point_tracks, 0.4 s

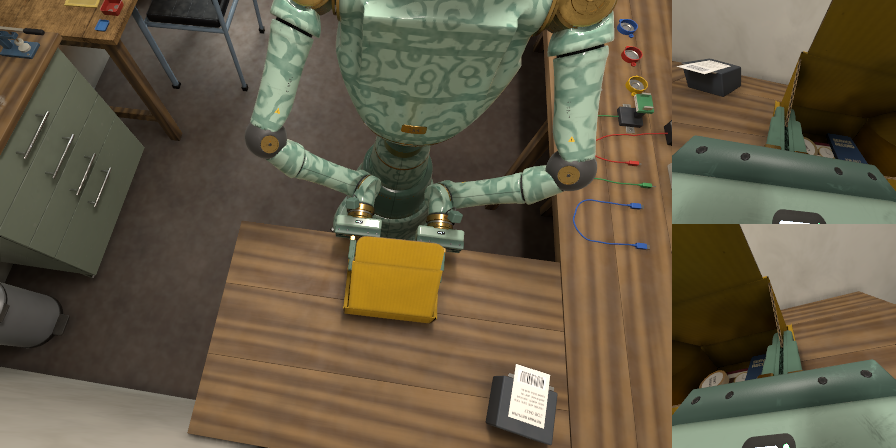R 43 103 967, -14 95 -28, -99 -12 9, 2. L 240 130 952, -15 95 -27, -99 -12 10, 2. Base. Camera 1893, -3 -37 -93
0: (358.6, 218.6, 1.001)
1: (357.2, 265.7, 0.966)
2: (348.1, 264.5, 0.967)
10: (438.6, 229.3, 0.985)
11: (430.2, 276.3, 0.953)
12: (439.5, 277.5, 0.951)
base: (0.000, 0.000, 0.000)

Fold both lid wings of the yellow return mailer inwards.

0: (358.6, 218.9, 1.000)
1: (360.8, 266.5, 0.965)
2: (344.4, 264.3, 0.968)
10: (438.9, 229.2, 0.986)
11: (430.5, 276.1, 0.954)
12: (438.9, 277.3, 0.952)
